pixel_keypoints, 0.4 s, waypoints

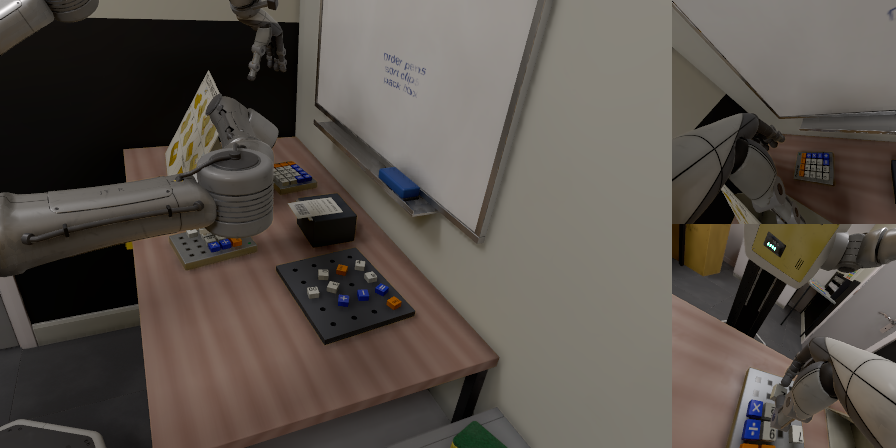R -288 3 1015, -10 86 50, -97 3 -25, 5, tips 17 35 123, 19 66 124, 7 47 72, -10 45 64. L -161 -364 1102, -8 85 51, -38 45 -81, 104, tips 9 10 133, 25 -112 135, 6 -113 135, -11 -113 131. Base. Camera 1379, 8 -86 -51

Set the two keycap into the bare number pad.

R355426525362499523354501521t500504498i500496498m500500501r500500500 L432188500418277500444263499 B500500500
